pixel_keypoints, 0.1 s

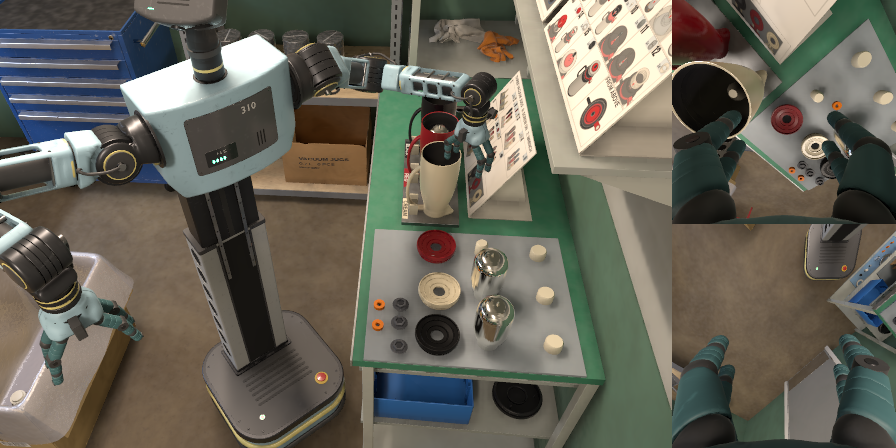R -391 199 923, 4 69 72, 81 -45 38, 112, tips 19 -66 131, 19 66 131, -19 66 131, -19 -66 131. L 350 -168 1524, 4 68 73, 66 53 -53, 90, tips 18 53 132, 19 -53 131, -19 -52 131, -19 52 131. Base. Camera 1284, -4 -69 -72

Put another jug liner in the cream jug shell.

R230618500218715500297651500 L645388471658459470621427473t500500500i500500500m500500500r500500500 B500500500
